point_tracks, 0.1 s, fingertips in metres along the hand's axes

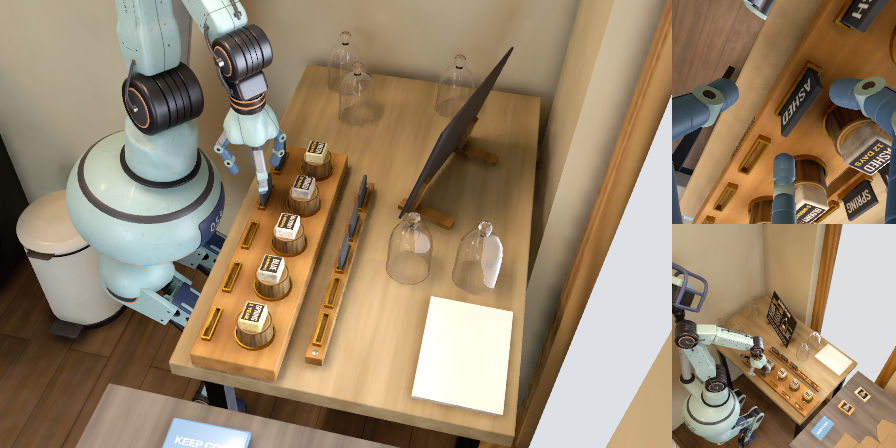R -145 -97 1355, 1 69 72, 97 16 -17, 69, tips 0 -43 146, 37 22 147, -37 21 147. Base. Camera 1013, 0 -69 -72
0: (249.2, 117.8, 1.269)
1: (232.2, 166.5, 1.363)
2: (278.9, 173.7, 1.348)
3 thumb: (0.000, -0.043, 0.146)
4 index: (0.037, 0.022, 0.147)
5 middle: (-0.037, 0.021, 0.147)
base: (0.000, 0.000, 0.000)

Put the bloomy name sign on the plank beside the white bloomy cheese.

0: (251.1, 116.3, 1.265)
1: (232.9, 164.9, 1.359)
2: (279.8, 172.8, 1.345)
3 thumb: (0.000, -0.043, 0.147)
4 index: (0.037, 0.021, 0.146)
5 middle: (-0.037, 0.022, 0.146)
